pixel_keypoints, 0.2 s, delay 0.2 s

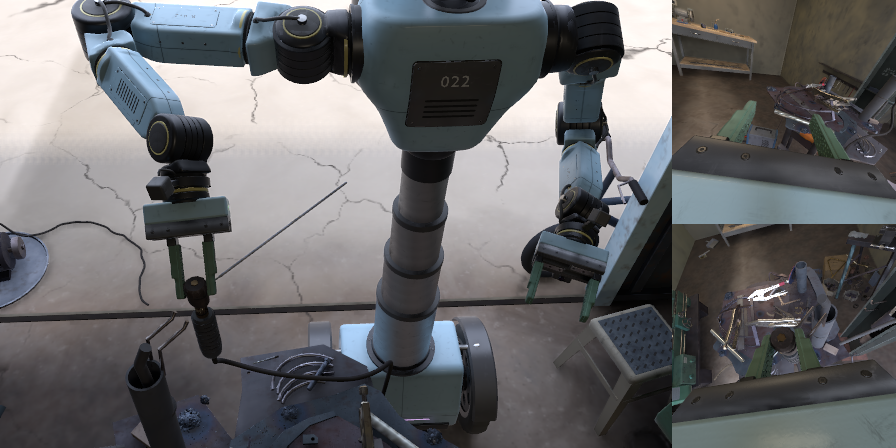R -193 89 820, 12 99 -5, -99 11 -9, 30. L 360 130 966, -41 74 -54, -91 -31 27, 75. Camera 989, 0 -68 -73

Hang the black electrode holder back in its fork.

R338474488358601487343605490 L733535500
